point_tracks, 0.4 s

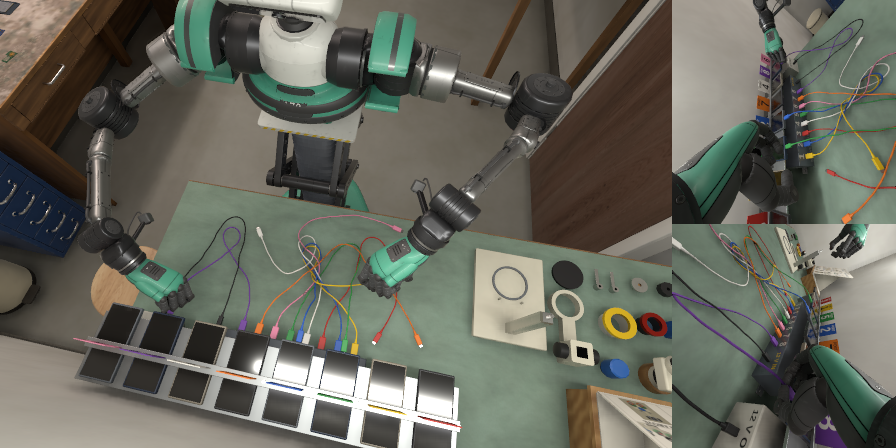R -370 186 788, -6 79 60, 98 17 -13, 0, tips 18 38 104, 19 53 106, 7 43 69, -9 40 61, -20 39 56. L 104 125 688, 9 71 69, 97 -21 9, 14, tips 17 -26 106, 17 -68 108, 6 -44 75, -10 -40 66, -21 -39 60. Base. Camera 909, 0 -42 -91
0: (162.5, 266.2, 0.716)
1: (171.3, 302.6, 0.789)
2: (179.2, 304.3, 0.787)
3: (0.018, 0.038, 0.104)
4: (0.019, 0.053, 0.106)
5: (0.007, 0.043, 0.069)
6: (-0.009, 0.040, 0.061)
7: (-0.020, 0.039, 0.056)
10: (387.5, 245.0, 0.604)
11: (394.4, 282.9, 0.689)
12: (378.1, 286.8, 0.686)
13: (0.017, -0.026, 0.106)
14: (0.017, -0.068, 0.108)
15: (0.006, -0.044, 0.075)
16: (-0.010, -0.040, 0.066)
17: (-0.021, -0.039, 0.060)
base: (0.000, 0.000, 0.000)

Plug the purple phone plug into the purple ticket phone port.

0: (159.6, 270.8, 0.711)
1: (168.6, 307.0, 0.785)
2: (176.6, 308.8, 0.782)
3: (0.018, 0.043, 0.103)
4: (0.020, 0.047, 0.104)
5: (0.007, 0.044, 0.063)
6: (-0.010, 0.041, 0.058)
7: (-0.021, 0.040, 0.052)
10: (387.4, 246.3, 0.604)
11: (394.5, 283.9, 0.690)
12: (377.9, 287.8, 0.686)
14: (0.018, -0.068, 0.107)
15: (0.006, -0.044, 0.074)
17: (-0.022, -0.039, 0.059)
